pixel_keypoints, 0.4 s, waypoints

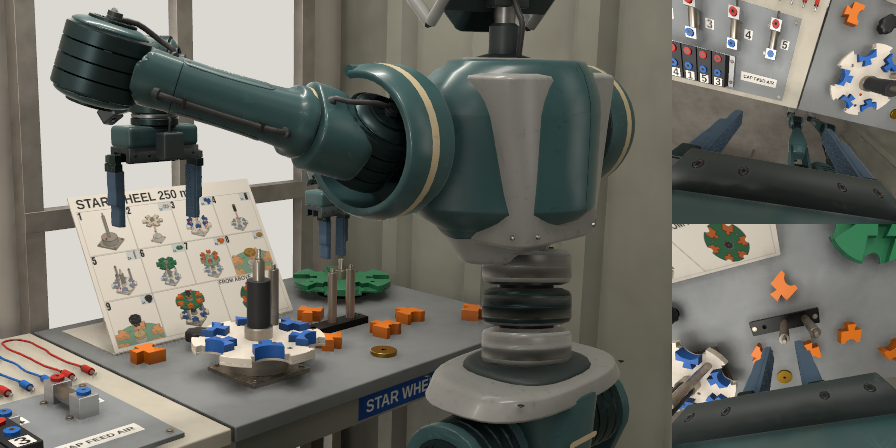R -5 52 1758, -1 98 18, 70 -12 70, 31. L -246 -15 1255, -1 98 18, 71 -12 70, 110. Base. Camera 527, 1 -98 -18

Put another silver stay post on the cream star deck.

R496489507 L319352500 B500500500
